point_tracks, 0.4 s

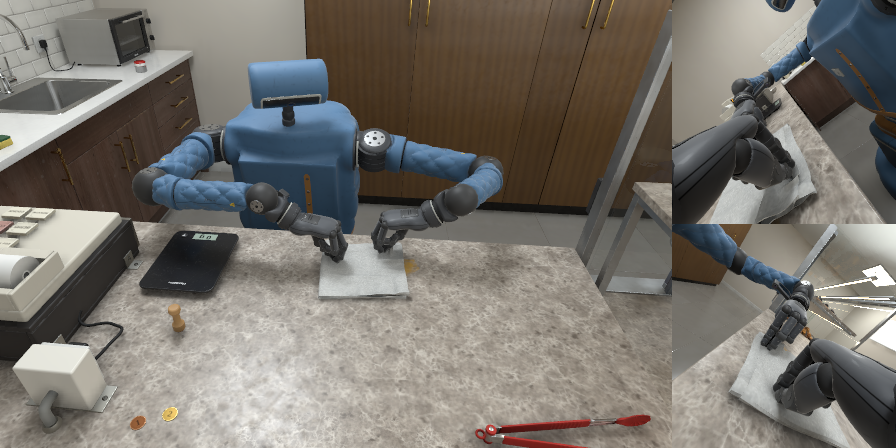R 0 73 1026, 34 82 46, 92 -18 -36, 0, tips 16 42 123, 24 51 125, 6 49 124, -14 43 57. L 116 53 1054, -34 77 54, 94 32 13, 0, tips 15 -42 123, 24 -50 125, 6 -50 125, -13 -40 62. Camera 1552, 0 -83 -56
0: (316.8, 212.1, 0.970)
1: (331.0, 254.3, 1.030)
2: (338.7, 253.0, 1.023)
3: (0.016, 0.042, 0.123)
4: (0.024, 0.051, 0.125)
5: (0.006, 0.049, 0.124)
6: (-0.014, 0.043, 0.057)
10: (402.6, 205.9, 0.989)
11: (385.8, 245.7, 1.056)
12: (378.3, 243.2, 1.053)
13: (0.015, -0.042, 0.123)
14: (0.024, -0.050, 0.125)
15: (0.006, -0.050, 0.125)
16: (-0.013, -0.040, 0.062)

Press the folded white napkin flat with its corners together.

0: (317.1, 214.0, 0.973)
1: (330.9, 256.0, 1.033)
2: (338.8, 254.7, 1.025)
3: (0.018, 0.050, 0.120)
4: (0.023, 0.044, 0.123)
5: (0.006, 0.046, 0.122)
6: (-0.013, 0.042, 0.057)
10: (412.3, 205.5, 0.992)
11: (394.9, 245.2, 1.059)
12: (387.4, 242.6, 1.056)
13: (0.018, -0.055, 0.119)
14: (0.024, -0.046, 0.123)
15: (0.006, -0.046, 0.122)
16: (-0.013, -0.041, 0.057)
